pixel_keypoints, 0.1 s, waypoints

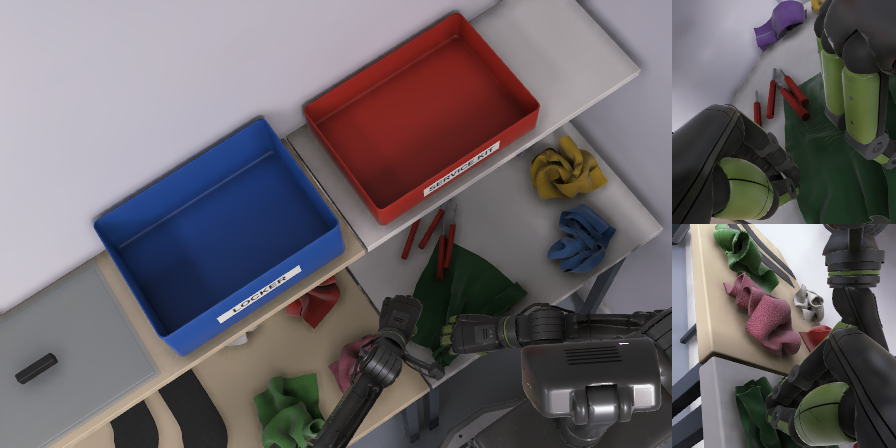R 239 251 1917, -28 24 93, -96 -3 -28, 0, tips 14 40 125, 21 49 125, 4 50 125, -13 51 121, -27 53 109. L 157 194 1950, 16 14 98, -27 96 -9, 0, tips 15 -44 124, 21 -54 125, 4 -50 125, -13 -51 122, -28 -53 109. Base. Camera 1932, -10 -37 -92

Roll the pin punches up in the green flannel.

R639677506619687506610688506t501505499i500501500m500499499r500498500l500498500 L571638508575651507579632507t500497499i500502499m500502499r500500500l500499500 B500500500
